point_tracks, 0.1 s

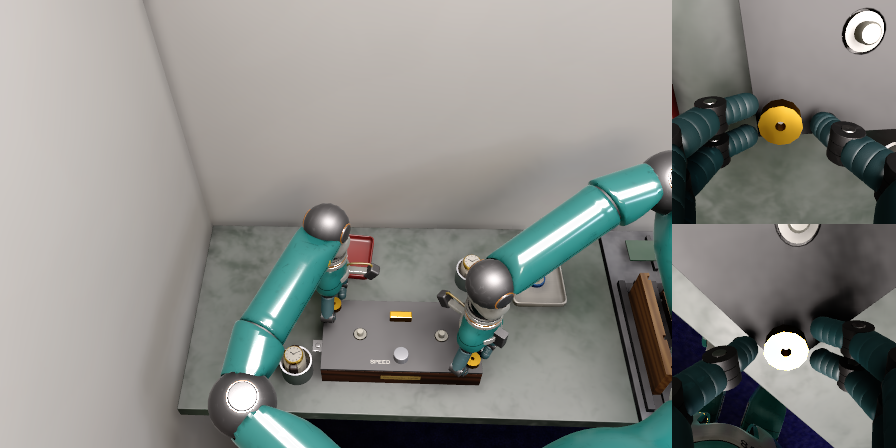R 233 230 1189, 4 61 79, 66 -61 44, 33, tips 0 -26 145, 12 25 147, -12 24 147. L -5 145 1267, 4 61 79, -17 79 -59, 33, tips 0 26 146, 12 -24 146, -12 -24 147. Base. Camera 1963, -4 -61 -79
0: (479.8, 322.4, 1.095)
1: (462.1, 368.4, 1.178)
2: (479.9, 346.9, 1.201)
3: (0.000, -0.026, 0.145)
4: (0.012, 0.025, 0.147)
5: (-0.012, 0.024, 0.147)
10: (329.2, 266.0, 1.172)
11: (329.9, 315.3, 1.251)
12: (334.9, 290.5, 1.282)
13: (0.000, 0.026, 0.146)
14: (0.012, -0.024, 0.146)
15: (-0.012, -0.024, 0.147)
base: (0.000, 0.000, 0.000)

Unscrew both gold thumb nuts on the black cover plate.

0: (479.9, 322.5, 1.095)
1: (462.5, 368.0, 1.178)
2: (479.6, 347.5, 1.201)
3: (0.000, -0.024, 0.145)
4: (0.012, 0.023, 0.147)
5: (-0.012, 0.022, 0.147)
10: (329.4, 266.1, 1.171)
11: (330.3, 314.8, 1.252)
12: (334.9, 291.1, 1.282)
13: (0.000, 0.023, 0.146)
14: (0.012, -0.022, 0.146)
15: (-0.012, -0.022, 0.147)
